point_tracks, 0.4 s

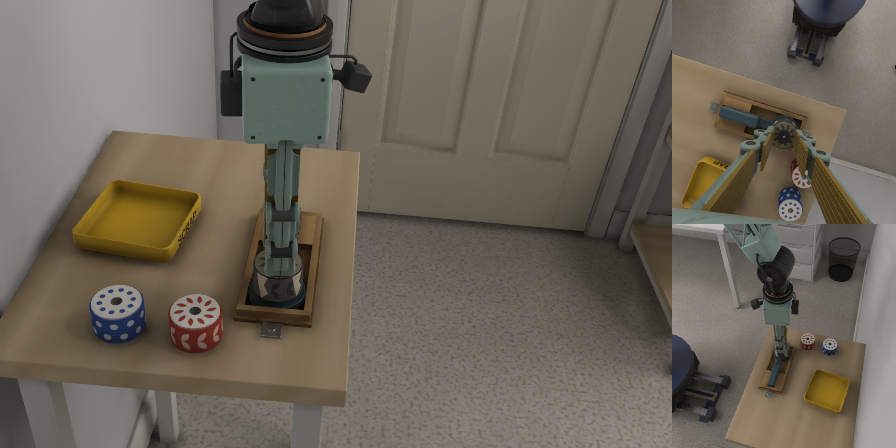R -65 21 841, -7 80 60, 11 60 -79, 38. Camera 609, 7 -80 -60
0: (280.6, 151.1, 0.769)
1: (276.7, 226.1, 0.864)
2: (279.5, 258.1, 0.818)

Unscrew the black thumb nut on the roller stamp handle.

0: (280.8, 151.2, 0.769)
1: (277.4, 233.2, 0.854)
2: (278.9, 250.4, 0.829)
